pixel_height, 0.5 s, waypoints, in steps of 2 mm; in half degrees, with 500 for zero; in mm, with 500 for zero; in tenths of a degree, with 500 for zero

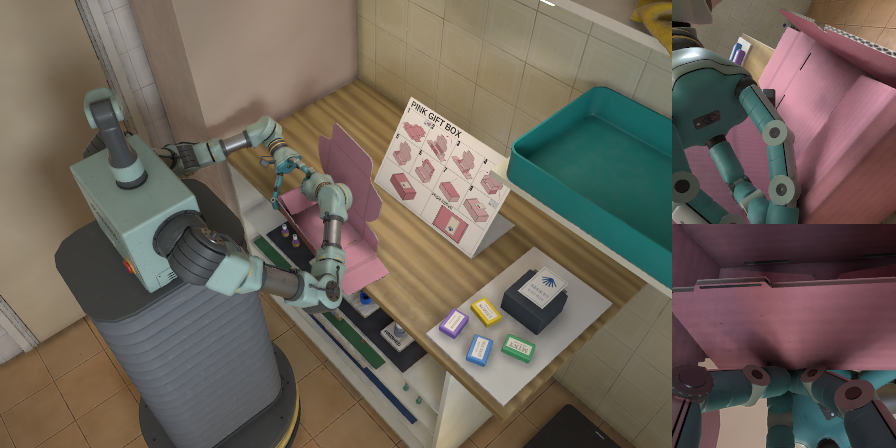R -144 1307 1308, -36 49 80, -89 -44 -13, 0, tips 0 -4 137, 0 8 146, -10 2 148. L -157 1305 1270, 50 31 -81, -82 47 -32, 142, tips 0 104 131, 90 -52 133, -96 -54 129. Base. Camera 2191, -4 76 65, 100 5 0

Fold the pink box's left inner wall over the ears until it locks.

R310183436498501499517t500503500i477479478m529486477 L302185449500501500500t500494504i495503504m509504507 B500499500
